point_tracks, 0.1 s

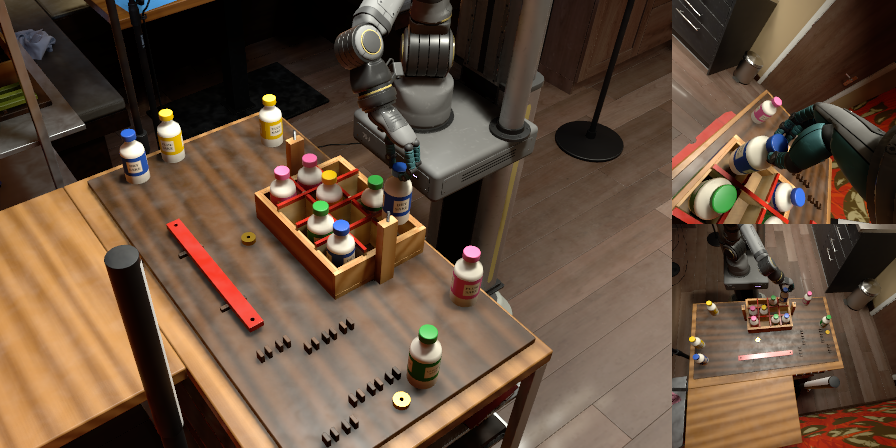R 109 -95 1227, 0 73 68, 59 55 -59, 20, tips 12 23 104, 20 56 105, 5 55 105. Base. Camera 977, 0 -73 -68
0: (403.2, 108.8, 1.146)
1: (391.1, 161.8, 1.239)
2: (406.0, 173.6, 1.215)
3: (0.012, 0.023, 0.104)
4: (0.020, 0.056, 0.105)
5: (0.005, 0.055, 0.105)
base: (0.000, 0.000, 0.000)

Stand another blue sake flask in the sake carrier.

0: (401.9, 123.1, 1.165)
1: (392.7, 176.4, 1.254)
2: (402.0, 183.8, 1.239)
3: (0.016, 0.050, 0.093)
4: (0.018, 0.041, 0.100)
5: (0.004, 0.040, 0.099)
